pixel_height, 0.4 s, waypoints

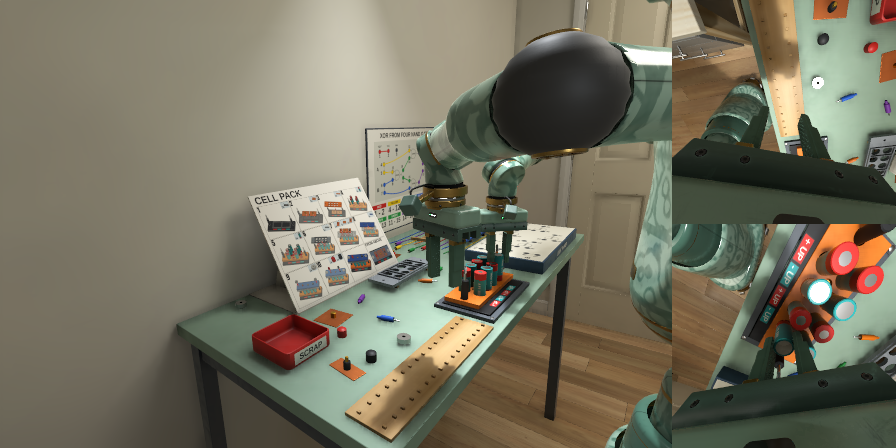R 386 304 868, 0 100 1, -100 0 -4, 25. L 172 232 589, 1 100 0, -42 0 91, 42. Base. Camera 388, -1 22 97, 100 5 0

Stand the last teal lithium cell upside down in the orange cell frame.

R497260075500500500475 B500500500
